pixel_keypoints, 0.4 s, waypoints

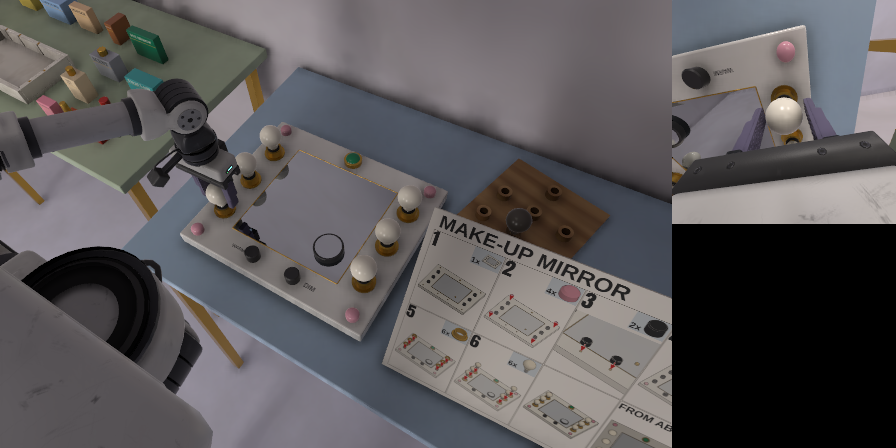R -224 -56 898, 5 54 84, -87 -39 31, 54. Base. Camera 787, -6 -55 -83

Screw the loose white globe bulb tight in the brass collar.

R365391500402449516364460485 B500500500
